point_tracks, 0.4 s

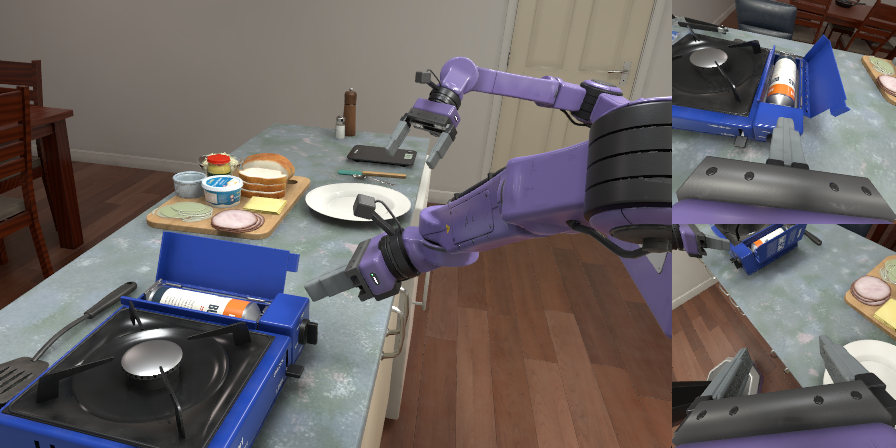R 157 -145 1148, -52 83 -18, -73 -33 60, 94. L -28 94 793, -84 38 39, 25 -37 89, 0. Camera 522, 5 -92 -39
0: (438.5, 107.8, 1.169)
1: (433.1, 160.6, 1.113)
2: (388.8, 146.9, 1.182)
10: (388.5, 258.2, 0.746)
11: (317.7, 284.6, 0.802)
12: (313.8, 291.2, 0.784)

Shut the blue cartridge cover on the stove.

0: (438.5, 107.8, 1.169)
1: (433.1, 160.6, 1.113)
2: (388.9, 146.8, 1.182)
10: (386.7, 213.5, 0.842)
11: (324.7, 241.8, 0.899)
12: (321.4, 246.9, 0.881)
